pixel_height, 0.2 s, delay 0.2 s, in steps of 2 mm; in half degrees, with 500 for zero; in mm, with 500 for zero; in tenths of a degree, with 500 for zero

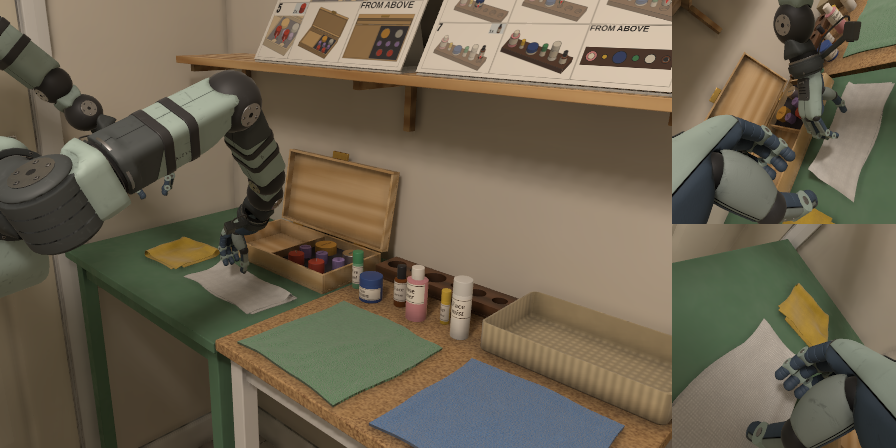R -209 493 1205, 0 100 0, -67 0 74, 44, tips 13 11 104, 18 68 105, 3 68 105, -11 68 102. L -372 337 1213, 11 99 4, -95 11 -28, 31, tips 13 -17 104, 17 -61 105, 3 -61 105, -11 -61 102. Base. Camera 1339, 0 32 95, 100 -1 0

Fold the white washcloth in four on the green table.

R238279403500500500501t500500500i500500500m500500500r500500500 L153191501t499500500i500500500m500501501r501500500 B500500500
